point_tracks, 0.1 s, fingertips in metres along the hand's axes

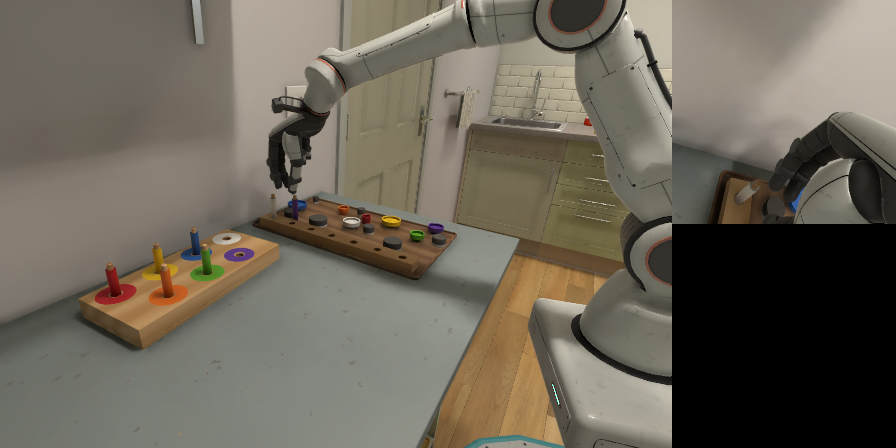R -121 -102 929, -5 91 41, -60 -36 72, 25, tips 22 43 177, 34 90 178, 9 90 178, -14 57 93, -30 55 84. Base. Camera 1248, 3 -92 -39
0: (286.4, 133.4, 0.881)
1: (291.1, 184.7, 0.913)
2: (281.9, 179.6, 0.946)
3 thumb: (0.022, 0.043, 0.177)
4 index: (0.034, 0.090, 0.178)
5 middle: (0.009, 0.090, 0.178)
6 ring: (-0.014, 0.057, 0.093)
7 little: (-0.030, 0.055, 0.084)
base: (0.000, 0.000, 0.000)

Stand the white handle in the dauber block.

0: (280.7, 132.4, 0.879)
1: (284.6, 183.9, 0.911)
2: (277.8, 178.5, 0.946)
